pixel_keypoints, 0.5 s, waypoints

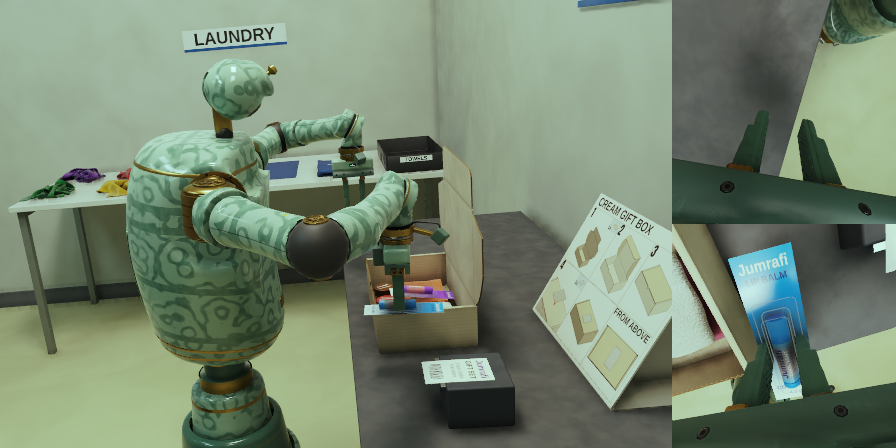R 122 148 1262, 7 96 26, -9 27 -96, 23. L 53 -63 1812, 8 96 27, -100 8 0, 30. Base. Camera 638, -8 -96 -27

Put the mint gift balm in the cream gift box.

R566485641567559634569568642 L515401500509466500527464500 B500500500
